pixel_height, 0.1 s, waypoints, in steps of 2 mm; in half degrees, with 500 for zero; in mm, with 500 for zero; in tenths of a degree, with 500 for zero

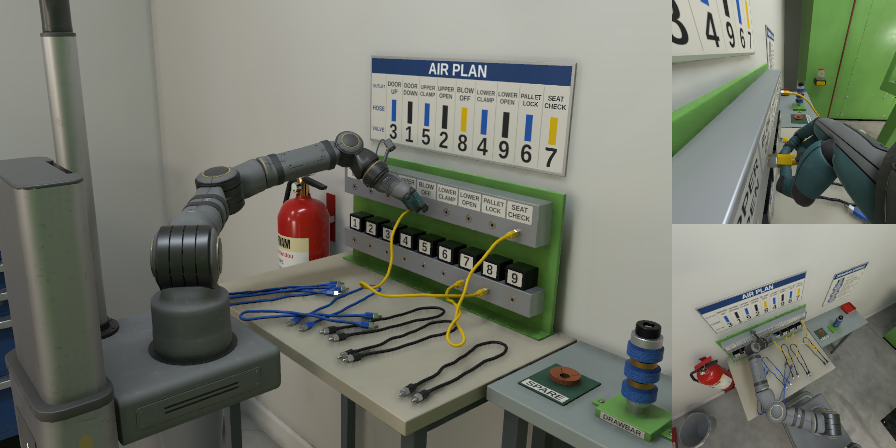R 190 373 1384, 65 72 22, 33 0 -95, 0, tips 7 31 89, 16 47 93, 6 39 52. Base. Camera 1426, 0 28 96, 100 0 0

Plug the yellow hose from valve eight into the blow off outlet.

R422208527501498500500t512524482i506474477m500499500 B500499500
